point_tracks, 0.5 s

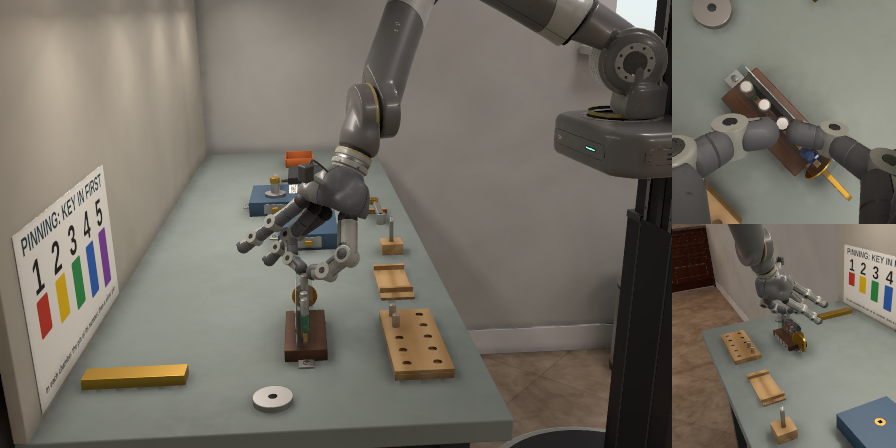R -48 78 1080, -38 92 -8, -73 -24 64, 5, tips 0 -16 158, 30 116 164, 0 12 160, -30 110 167. Base. Camera 504, -3 -95 -30
0: (333.4, 201.9, 1.090)
1: (309.2, 275.7, 1.072)
2: (298.1, 271.1, 1.088)
3: (0.000, -0.016, 0.158)
4: (0.030, 0.116, 0.164)
5: (0.000, 0.012, 0.160)
6: (-0.030, 0.110, 0.167)
base: (0.000, 0.000, 0.000)

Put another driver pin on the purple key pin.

0: (333.4, 212.4, 1.095)
1: (308.3, 285.6, 1.079)
2: (299.3, 281.7, 1.091)
3: (0.000, -0.015, 0.157)
5: (0.000, 0.010, 0.158)
